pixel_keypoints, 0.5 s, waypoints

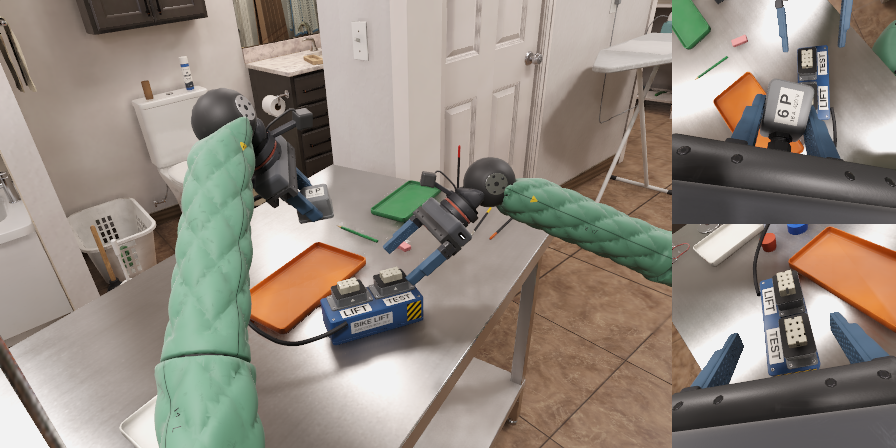R 120 67 852, -73 68 12, -28 -45 85, 98. L -39 -34 785, 56 53 64, 10 72 -69, 41. Camera 603, -10 -87 -49

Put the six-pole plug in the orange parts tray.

R658440465614533497593476492 L440373671474459631479439624
